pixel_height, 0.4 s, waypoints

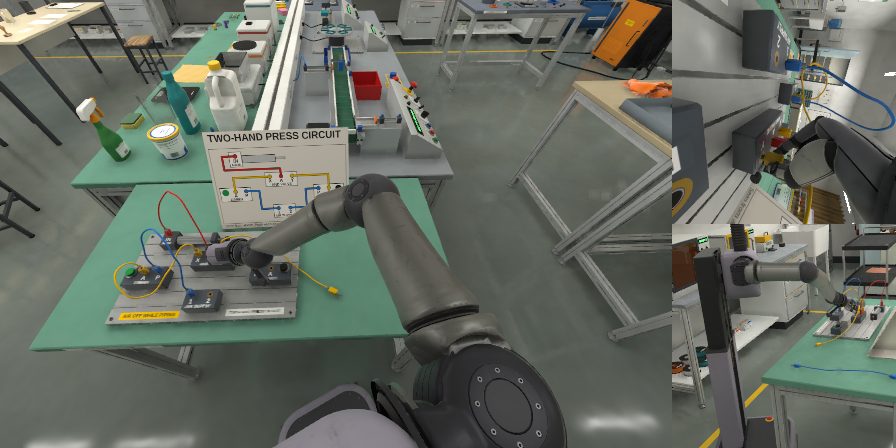R -314 601 374, -28 69 66, -95 -10 -30, 3, tips 11 26 104, 14 45 106, 5 38 52, -9 36 47. Base. Camera 668, 0 79 62, 100 0 0

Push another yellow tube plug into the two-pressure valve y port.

R226253055500500498497t506529487i507469482m500499501r500500500 B500500500
